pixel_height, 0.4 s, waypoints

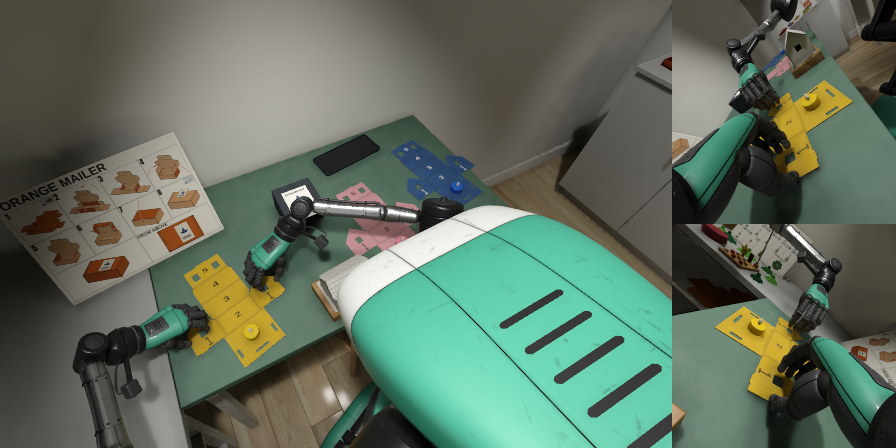R -191 835 435, -16 96 -21, -73 -26 -63, 33, tips 15 21 125, 21 69 125, 4 69 125, -13 70 122, -28 72 109. L -346 835 296, 19 96 18, -72 26 -64, 34, tips 15 -21 125, 21 -69 125, 4 -69 125, -12 -70 122, -27 -72 109. Base. Camera 861, -1 80 60, 100 2 0

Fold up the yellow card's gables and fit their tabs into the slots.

R260278061500500501483t500510499i500500500m500500500r500499500l500500499 L195327061501500500483t501490498i500501500m500500500l500500500 B500500500
